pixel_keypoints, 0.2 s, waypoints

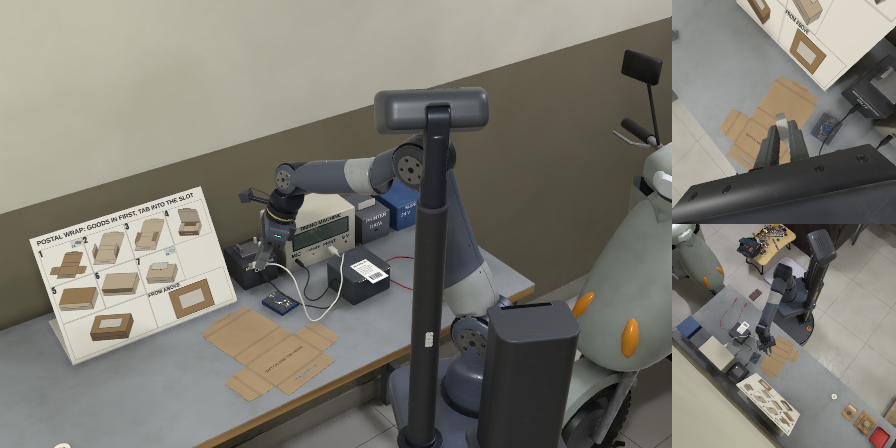R -171 83 1819, -37 81 45, -12 -52 85, 15. Base. Camera 1241, -2 -85 -53

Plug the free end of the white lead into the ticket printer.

R493461536473521547476514539 B500500500
